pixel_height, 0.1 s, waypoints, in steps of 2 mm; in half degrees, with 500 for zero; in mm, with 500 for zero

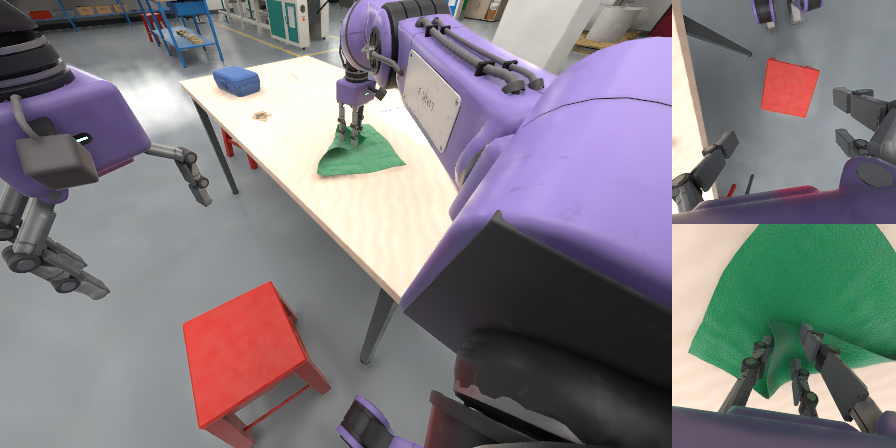R 57 385 738, 0 100 0, -70 0 -72, 34. L -220 222 179, 0 100 0, -57 0 -82, 128. Camera 1166, 0 75 66, 100 0 0

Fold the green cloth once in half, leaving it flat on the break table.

R352134391500501500497 L154234472
